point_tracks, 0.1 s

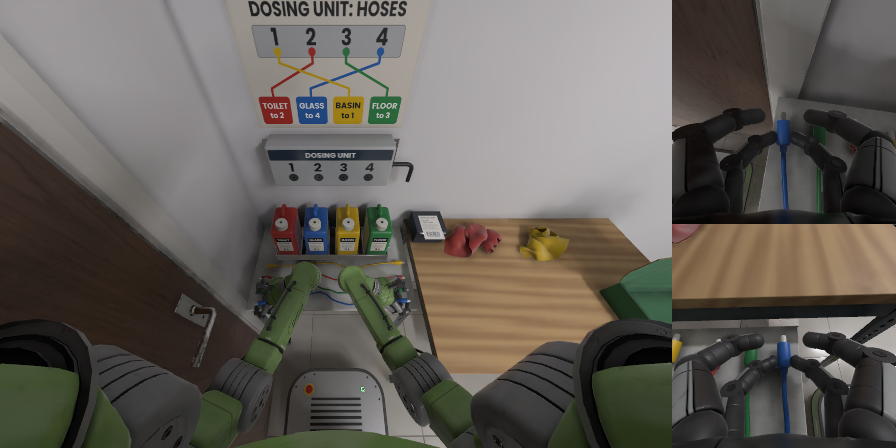R 242 269 802, 78 40 49, -1 78 -63, 37, tips 18 -27 131, 18 27 131, -18 14 144, -18 -15 145. L -269 275 796, -72 48 50, -12 -80 59, 37, tips 18 27 131, 18 -26 131, -18 -14 145, -18 14 145. Base. Head 0 52. Camera 837, 0 -61 -79
0: (379.9, 289.7, 0.743)
1: (401.3, 290.4, 0.820)
2: (404.2, 306.3, 0.784)
3: (0.018, -0.027, 0.131)
4: (0.018, 0.027, 0.131)
5: (-0.018, 0.014, 0.144)
6: (-0.018, -0.015, 0.145)
10: (279.4, 289.5, 0.735)
11: (259.9, 292.7, 0.812)
12: (258.7, 308.7, 0.779)
13: (0.018, 0.027, 0.131)
14: (0.018, -0.026, 0.131)
15: (-0.018, -0.014, 0.145)
16: (-0.018, 0.014, 0.145)
base: (0.000, 0.000, 0.000)
head: (-0.001, 0.906)

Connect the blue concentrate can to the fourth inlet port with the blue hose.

0: (382.6, 285.3, 0.724)
1: (400.7, 284.5, 0.812)
2: (405.7, 300.1, 0.776)
3: (0.018, -0.026, 0.131)
4: (0.018, 0.026, 0.131)
5: (-0.018, -0.004, 0.137)
6: (-0.018, 0.003, 0.138)
10: (278.5, 283.7, 0.715)
11: (262.1, 287.7, 0.801)
12: (262.1, 303.8, 0.771)
13: (0.018, 0.026, 0.131)
15: (-0.018, 0.004, 0.137)
16: (-0.018, -0.004, 0.138)
head: (0.000, 0.906)
